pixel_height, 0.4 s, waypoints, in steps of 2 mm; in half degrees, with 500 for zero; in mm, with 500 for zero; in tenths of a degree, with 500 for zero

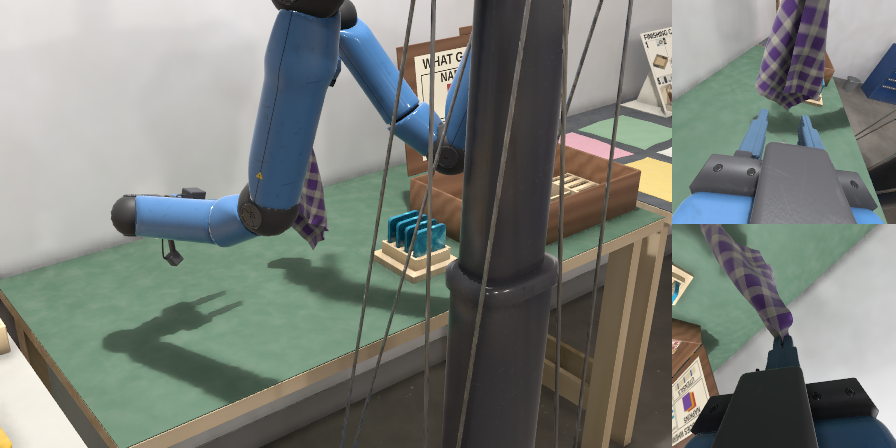R -80 468 1617, -35 80 48, -94 -31 -16, 2. L -216 669 1504, 72 25 65, 67 0 -74, 44. Base. Camera 1678, 0 42 91, 100 1 0

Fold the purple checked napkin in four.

R296095605488527516501 L238211505501489500497 B500500500
